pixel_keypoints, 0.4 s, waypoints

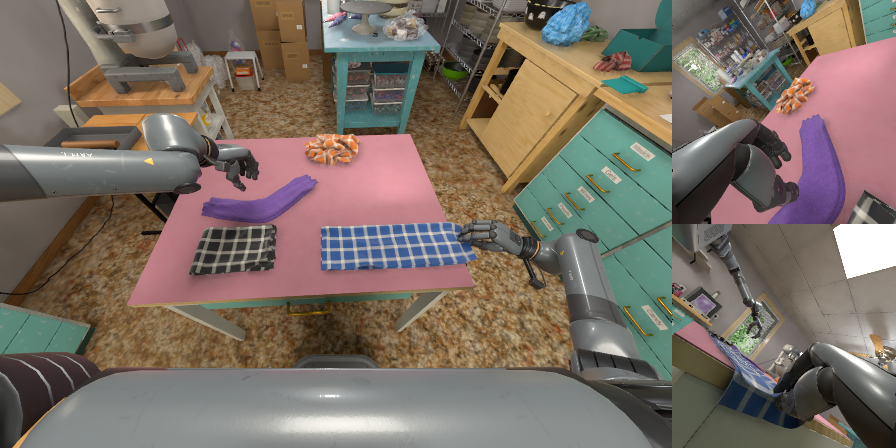R 384 46 671, -72 7 69, -54 -68 -50, 0, tips 15 41 123, 24 53 125, 6 53 125, -13 53 121. L -245 -119 616, 1 57 82, -33 78 -53, 30, tips 16 -24 124, 26 -70 125, 6 -70 124, -15 -70 121. Base. Head 0 54. Camera 696, 0 -58 -81

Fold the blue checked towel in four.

R676520505626526508623516500t502494500i500506500m500505499r500506500 L393378500407441504414426496t500500500i500500500m500500500r500500500 B500500500 E500499
